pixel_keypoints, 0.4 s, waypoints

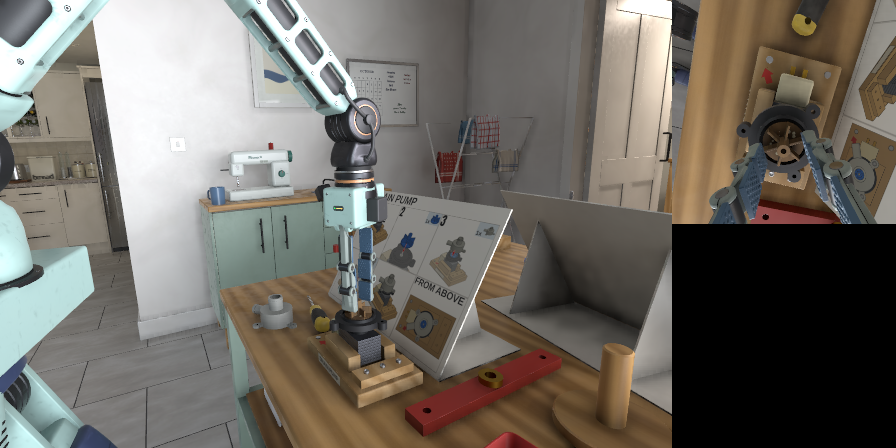R 37 117 630, 4 98 20, 57 -18 80, 40. Base. Camera 374, -4 -98 -20

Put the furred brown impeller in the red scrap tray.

R518498499517603526524597475 B500500500
